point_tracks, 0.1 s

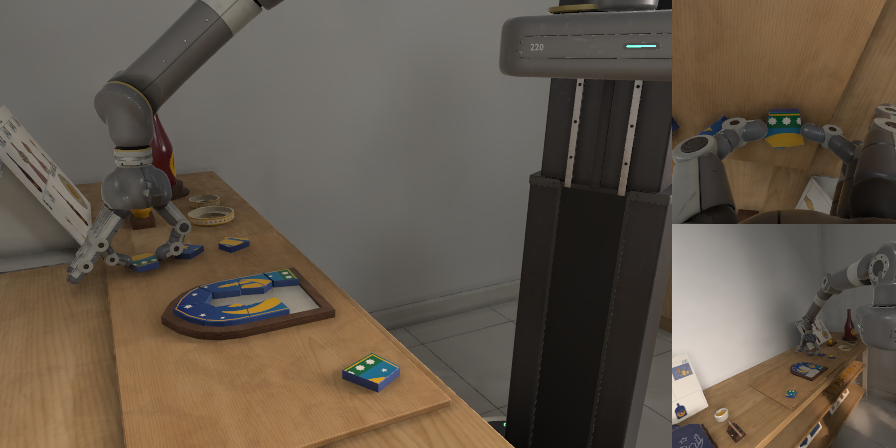R -344 66 976, -1 96 30, -82 16 -54, 41, tips 0 -33 158, 30 119 162, 0 31 160, -30 110 169. Camera 387, -1 -95 -31
0: (136.7, 194.8, 0.940)
1: (160.1, 256.5, 0.992)
2: (125.7, 263.2, 0.959)
3: (0.000, -0.033, 0.158)
4: (0.030, 0.119, 0.162)
5: (0.000, 0.031, 0.160)
6: (-0.030, 0.110, 0.169)

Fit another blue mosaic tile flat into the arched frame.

0: (135.7, 185.1, 0.935)
1: (155.2, 248.4, 0.983)
2: (129.0, 253.2, 0.958)
3: (0.000, -0.028, 0.156)
4: (0.030, 0.120, 0.161)
5: (0.000, 0.023, 0.157)
6: (-0.030, 0.116, 0.164)
